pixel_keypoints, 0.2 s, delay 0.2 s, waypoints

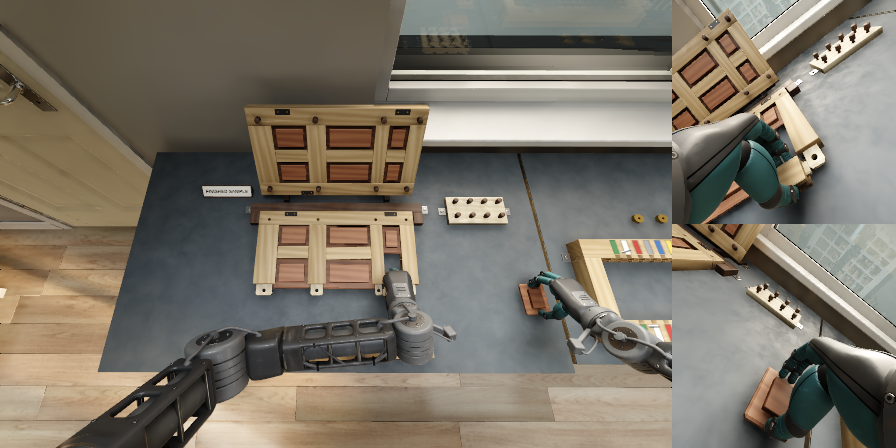R 522 191 736, 0 34 94, -4 -94 34, 56, tips 15 11 124, 24 82 125, 6 83 125, -10 40 66. L 155 173 746, 0 34 94, 1 94 -34, 29, tips 14 -21 124, 23 -65 125, 6 -66 125, -10 -43 56. Base. Head 0 69. Camera 786, 0 -36 -93

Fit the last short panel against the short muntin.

R736601505703630506696590502t501501500i500500500m500500500r500500500 L567570515557592517556572510t502484497i499505499m500505498r500500500 B500500500 E500500
